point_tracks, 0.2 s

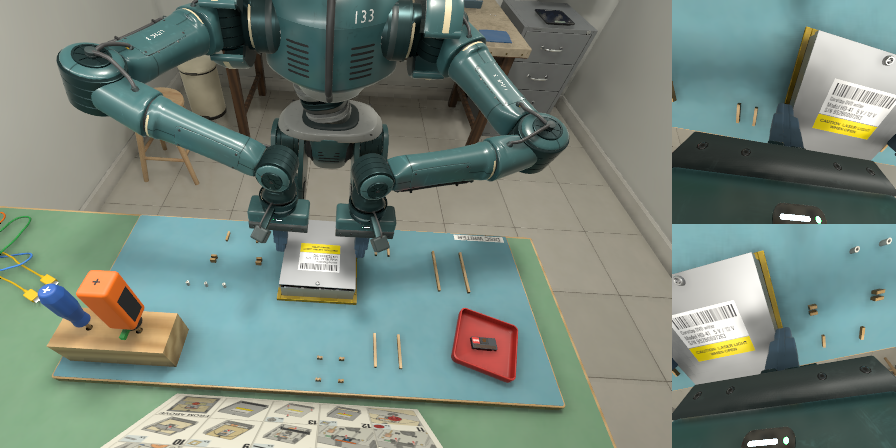R -116 44 722, -9 65 75, -100 -8 -5, 0. L 51 57 726, -5 65 76, -100 -5 -2, 0. Base. Camera 662, 4 -64 -77
0: (278.4, 204.4, 0.632)
1: (285.0, 244.0, 0.723)
2: (275.5, 243.3, 0.722)
10: (365.4, 211.8, 0.635)
11: (354.2, 249.7, 0.726)
12: (363.6, 250.2, 0.726)
base: (0.000, 0.000, 0.000)

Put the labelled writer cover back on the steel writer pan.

0: (280.5, 204.1, 0.632)
1: (288.7, 243.7, 0.723)
2: (279.2, 243.2, 0.722)
10: (363.1, 210.9, 0.635)
11: (351.1, 248.8, 0.725)
12: (360.4, 249.4, 0.726)
